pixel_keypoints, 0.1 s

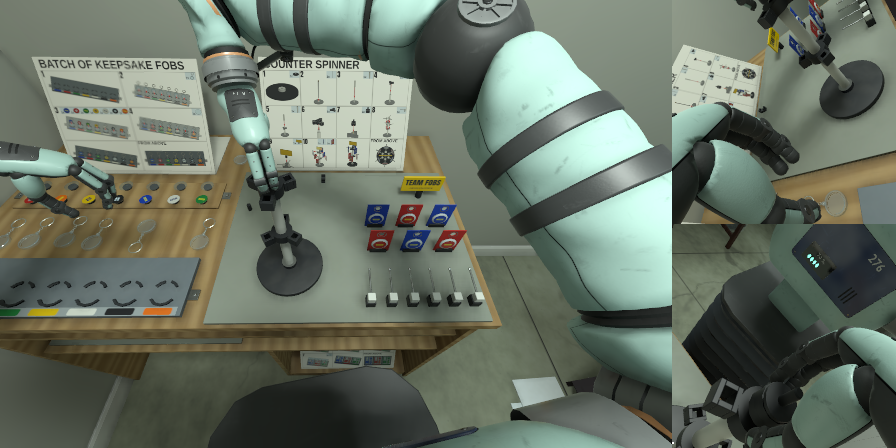R -101 -74 387, 2 61 79, 25 76 -60, 36, tips 12 15 105, 20 63 105, 5 64 105. L -371 -27 394, -2 61 79, -86 40 -32, 31, tips 13 -18 105, 20 -61 106, 6 -61 106. Base. Head -10 48. Camera 552, 2 -61 -79

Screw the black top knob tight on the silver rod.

R406302492420408491442440505t500500500m500500500 L177367499t500500500i500500500m500500500 B500500500
